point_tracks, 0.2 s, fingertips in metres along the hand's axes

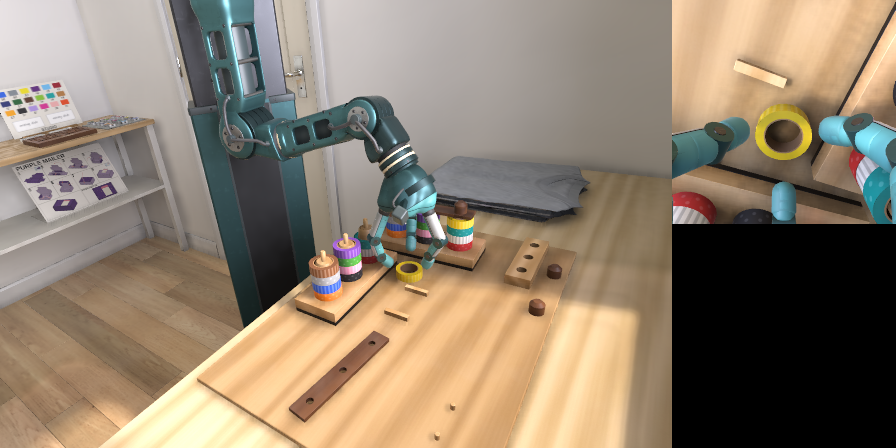R 126 53 724, 10 89 45, -71 -25 66, 56, tips 0 -36 152, 32 18 152, -31 18 152. Base. Camera 436, -10 -89 -45
0: (405.8, 189.5, 0.670)
1: (426.2, 260.1, 0.699)
2: (390.2, 246.9, 0.749)
3 thumb: (0.000, -0.036, 0.152)
4 index: (0.032, 0.018, 0.152)
5 middle: (-0.031, 0.018, 0.152)
base: (0.000, 0.000, 0.000)

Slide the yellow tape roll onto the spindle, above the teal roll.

0: (406.3, 198.9, 0.676)
1: (426.1, 268.4, 0.706)
2: (391.2, 255.1, 0.754)
3 thumb: (0.000, -0.035, 0.152)
4 index: (0.031, 0.017, 0.152)
5 middle: (-0.030, 0.017, 0.152)
